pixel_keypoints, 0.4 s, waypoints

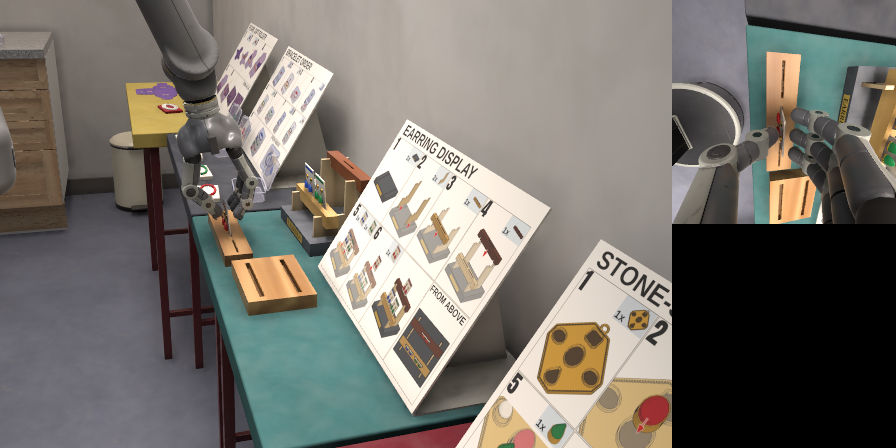R -207 -36 1267, 15 89 43, 94 -26 22, 14, tips 0 -19 176, 30 17 178, 0 18 178, -30 18 178. Base. Camera 1338, 4 -92 -38

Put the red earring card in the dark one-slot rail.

R375382501381474501397468500t500502500i500498500m500498500r500497499
